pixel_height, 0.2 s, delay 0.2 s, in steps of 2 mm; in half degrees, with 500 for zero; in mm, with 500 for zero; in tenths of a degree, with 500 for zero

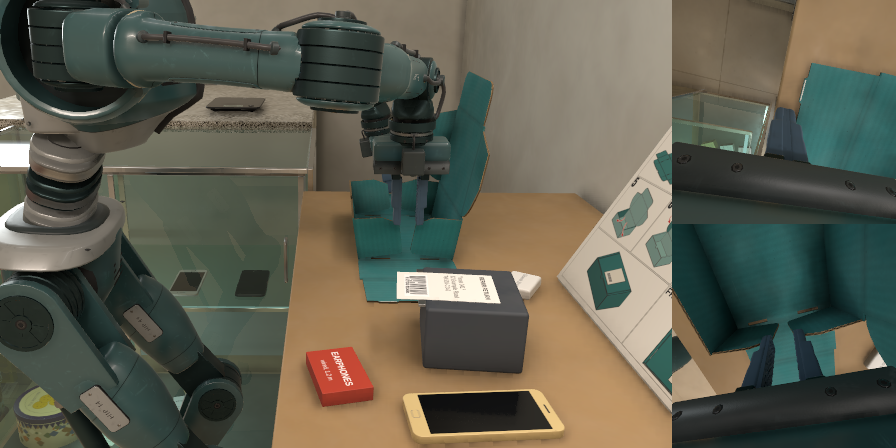R 115 307 934, 1 100 3, 100 -1 -1, 24. L 119 370 1330, 20 98 1, 0 1 -100, 0. Base. Camera 1204, 0 32 95, 100 -1 0

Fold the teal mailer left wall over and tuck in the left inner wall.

R407227439498500502498 L389188416500500501500 B500500500
